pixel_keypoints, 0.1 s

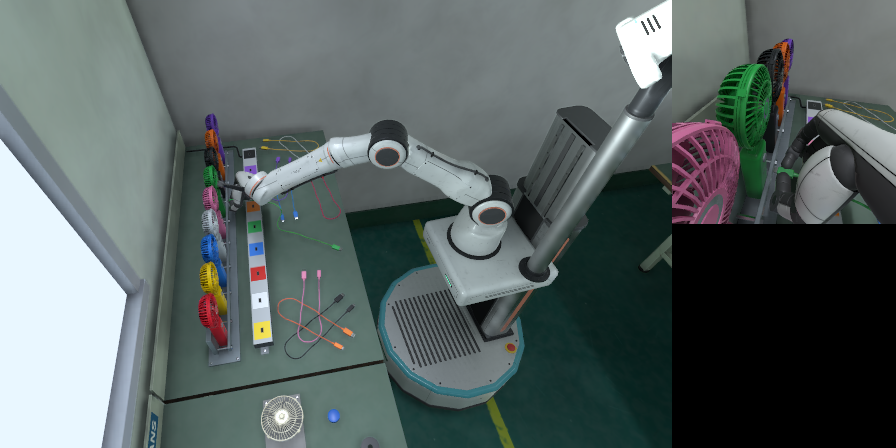R -378 -77 1466, -50 55 67, -5 -79 61, 0, tips 25 54 154, 26 81 156, 9 64 89, -14 61 79, -31 59 72. Base. Camera 1137, -1 -64 -77

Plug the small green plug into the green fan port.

R408437502395470501395464501t501513494i502487493m500499500r500500499l501499501
